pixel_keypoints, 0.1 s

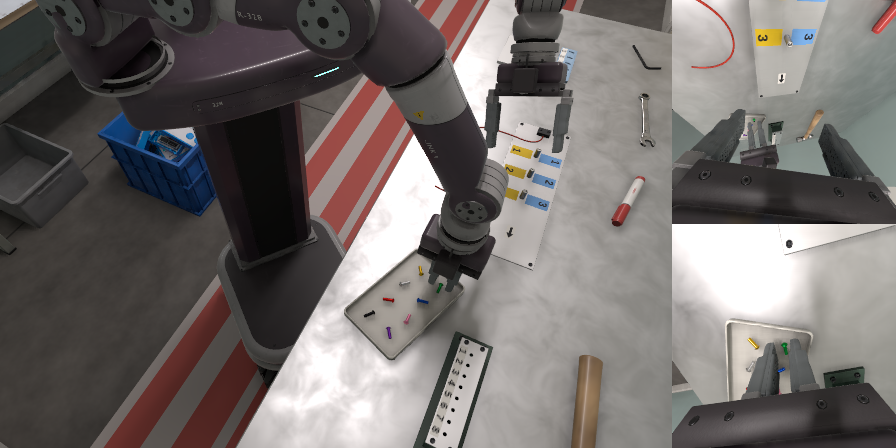R 174 87 741, 1 57 82, 88 39 -28, 18. L 308 -134 750, -1 96 27, 81 17 -56, 94. Camera 691, -1 -58 -82

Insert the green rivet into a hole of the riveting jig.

R621522504595574503616589503 L694263500
